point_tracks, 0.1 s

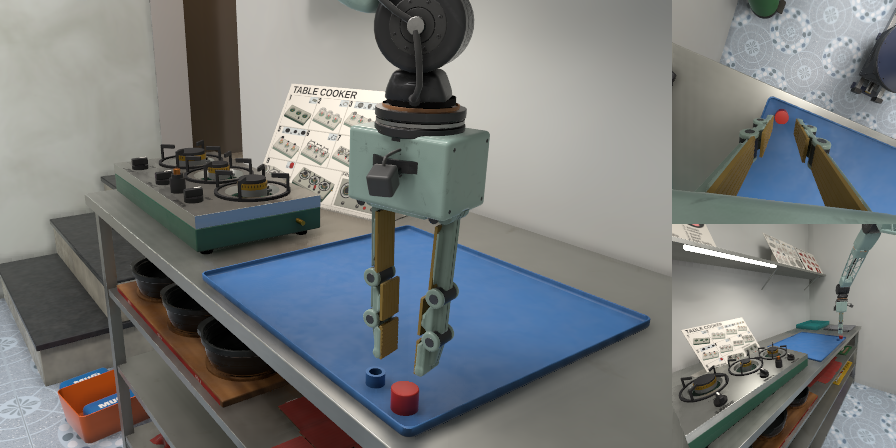R 78 132 715, -2 95 32, -76 -22 61, 43. Base. Camera 427, 0 -95 -30
0: (411.6, 240.0, 0.677)
1: (429.3, 350.7, 0.696)
2: (382.8, 332.0, 0.734)
base: (0.000, 0.000, 0.000)

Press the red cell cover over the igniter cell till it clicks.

0: (412.6, 246.4, 0.678)
1: (432.7, 357.1, 0.695)
2: (385.9, 339.3, 0.733)
